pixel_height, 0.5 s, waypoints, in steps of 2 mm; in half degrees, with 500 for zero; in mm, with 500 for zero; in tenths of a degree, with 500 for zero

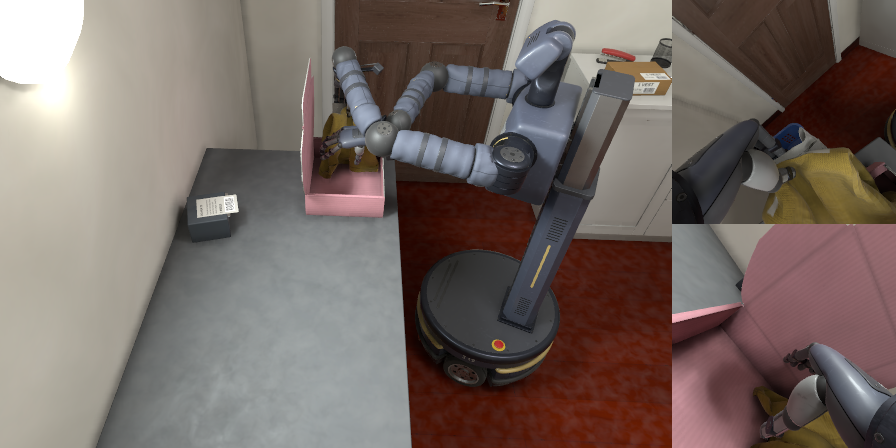R 23 980 1279, -33 90 27, -94 -31 -12, 95, tips 15 -8 124, 21 101 126, 4 103 125, -12 103 122, -27 100 105. L 54 942 1484, -2 97 -22, -13 -22 -97, 2, tips 15 -33 125, 21 -50 125, 3 -50 127, -13 -47 122, -28 -49 109. Base. Camera 1879, 1 70 71, 100 -1 0

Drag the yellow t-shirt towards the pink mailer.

R339157447500500500492t500503500i501498500m500496500r500496500l500499500 L349110469500500500498t503475491i499512495m502507496r500500500l500499500 B500500500
